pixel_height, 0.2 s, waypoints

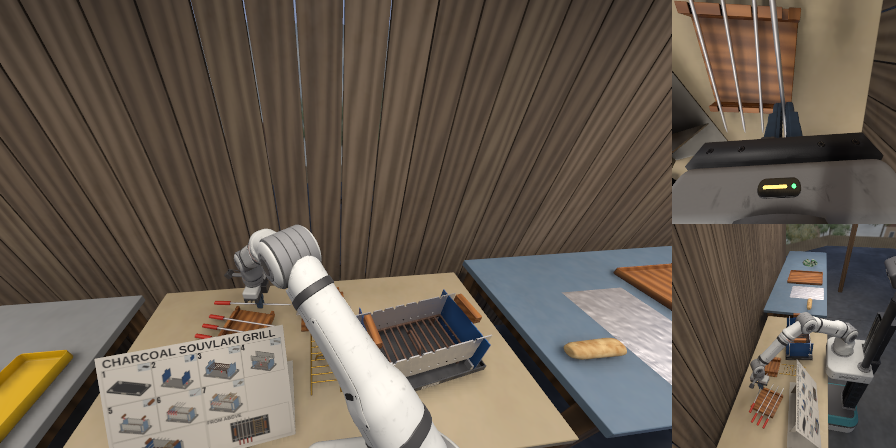R -285 711 553, 0 100 0, 3 0 100, 5. Base. Camera 799, 0 54 84, 100 0 0

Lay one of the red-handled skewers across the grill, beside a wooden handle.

R270296131500475500495 B500500500
